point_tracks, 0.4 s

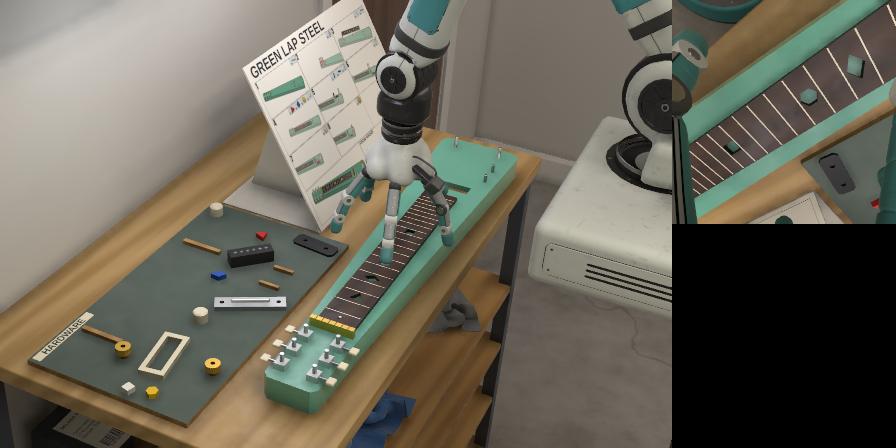R 89 -3 1634, -4 84 54, -89 -27 35, 158, tips 0 -89 147, 112 -36 130, 52 72 147, -52 72 147, -109 -35 132. Base. Camera 976, 4 -84 -54
0: (398.9, 152.0, 1.569)
1: (447.2, 236.9, 1.602)
2: (340.7, 205.1, 1.665)
3: (0.000, -0.089, 0.147)
4: (0.112, -0.036, 0.130)
5: (0.052, 0.072, 0.147)
6: (-0.052, 0.072, 0.147)
7: (-0.109, -0.035, 0.132)
base: (0.000, 0.000, 0.000)

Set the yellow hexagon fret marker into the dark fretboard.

0: (397.7, 141.1, 1.556)
1: (445.3, 226.9, 1.590)
2: (340.4, 195.4, 1.653)
3: (0.000, -0.081, 0.147)
4: (0.113, -0.037, 0.129)
5: (0.050, 0.069, 0.147)
6: (-0.051, 0.069, 0.147)
7: (-0.113, -0.036, 0.129)
